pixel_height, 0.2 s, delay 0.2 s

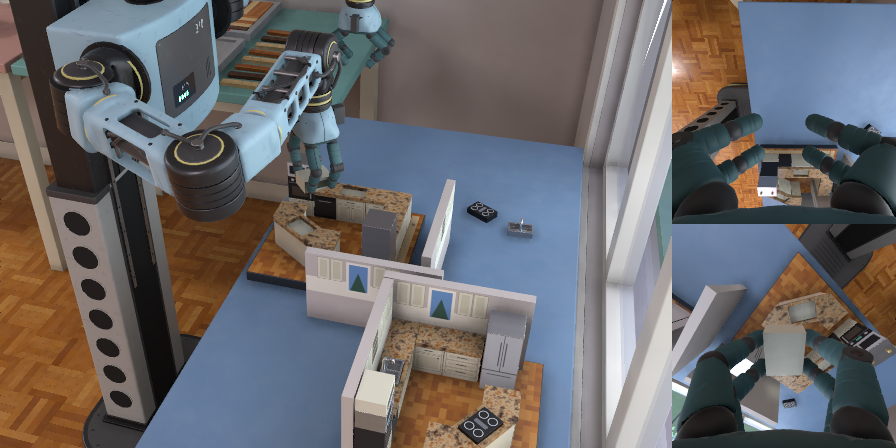R -38 688 1086, 0 100 -1, -43 1 90, 33, tips 19 -24 130, 19 26 131, -19 25 131, -19 -25 131. L 46 668 1491, 0 100 0, 96 0 -28, 37, tips 19 27 111, 19 -27 111, -19 -27 111, -19 27 111. Base. Camera 894, 0 59 81, 100 0 0

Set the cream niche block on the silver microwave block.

R305138203502572500485t500519493i500470487m500470487r500530487 L358064225500500500499t500500500i500501500m500500500r500500500 B500500500
